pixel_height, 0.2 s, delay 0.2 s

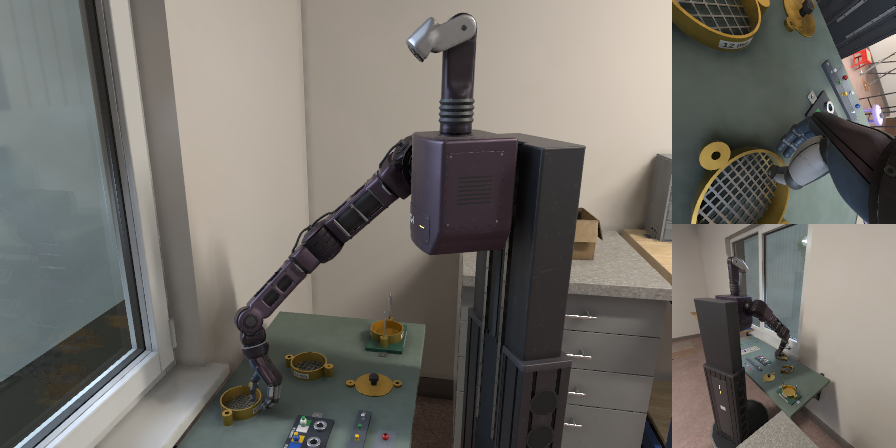R -202 748 1033, -39 90 -17, 91 35 -24, 19, tips 13 23 104, 17 55 105, 3 55 105, -10 56 102, -23 57 92. Base. Camera 776, -1 28 96, 100 2 0

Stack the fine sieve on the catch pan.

R259401021500500500499t500500500i500500500m500500500 B500500500
